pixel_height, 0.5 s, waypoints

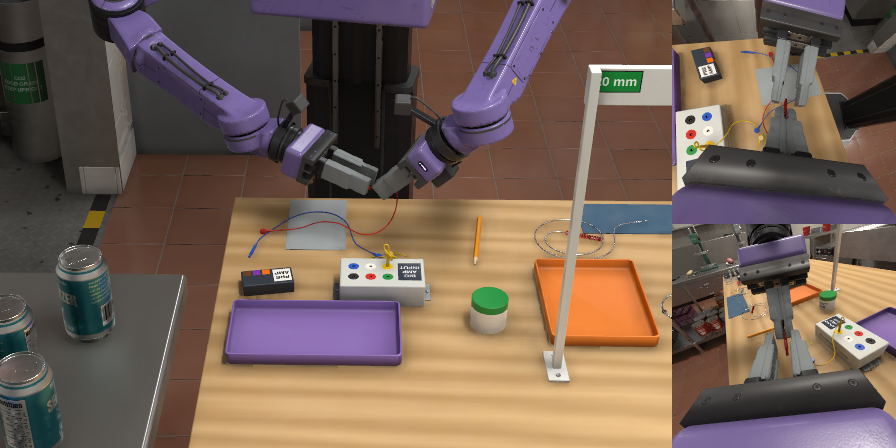R 43 870 1493, 89 26 -37, -38 0 -92, 22. L 74 875 1479, -64 72 27, 39 -1 92, 4. Camera 979, 0 54 84, 100 0 0

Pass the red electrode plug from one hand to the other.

R315168110500500500500 L379208112474514448497
